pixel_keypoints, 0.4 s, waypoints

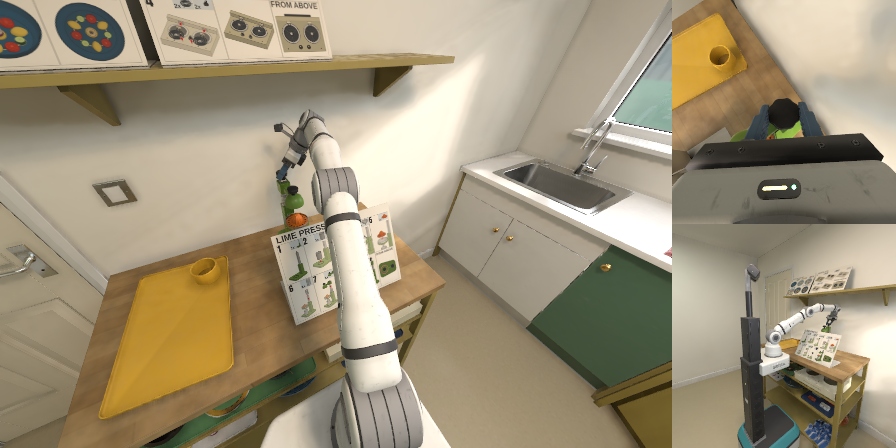R -209 -194 886, -58 61 54, 5 -63 77, 40. Base. Camera 726, 0 -77 -63

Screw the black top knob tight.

R457392476441428508449420494 B500500500
